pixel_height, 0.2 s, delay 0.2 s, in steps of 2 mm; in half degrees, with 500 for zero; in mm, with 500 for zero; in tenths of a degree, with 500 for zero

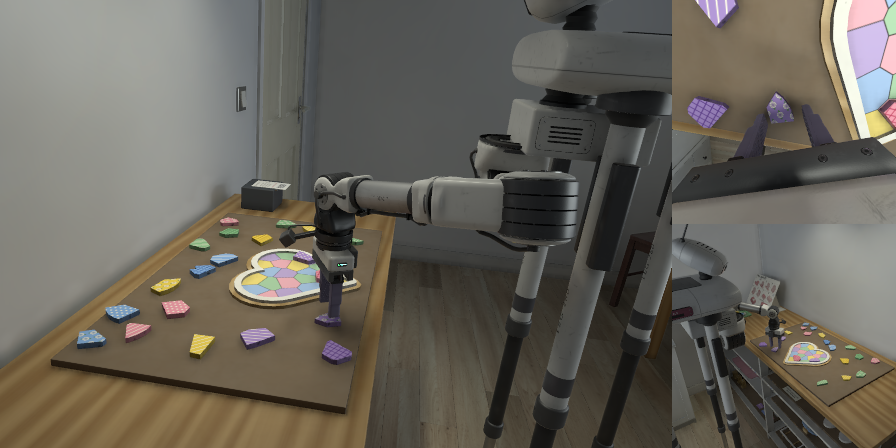R 19 459 846, 1 100 0, -31 0 95, 49. Base. Camera 1332, 2 33 94, 100 -7 0

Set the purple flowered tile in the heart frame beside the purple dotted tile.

R328308432499504500500 B500500500
